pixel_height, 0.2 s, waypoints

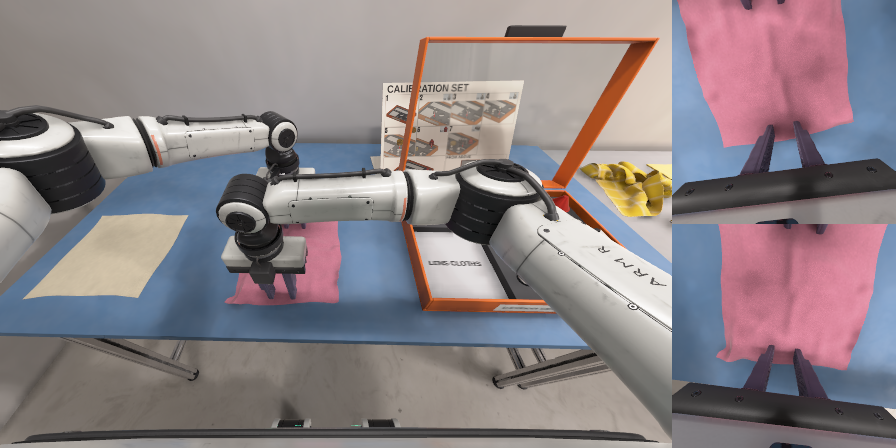R -116 458 216, 0 100 0, 100 0 -2, 36. L -113 458 418, 0 100 0, -100 0 1, 36. Base. Head 0 48. Camera 472, 0 74 67, 100 0 0

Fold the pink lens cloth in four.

R281291014500500500493 L294222012500500500494 B500500500
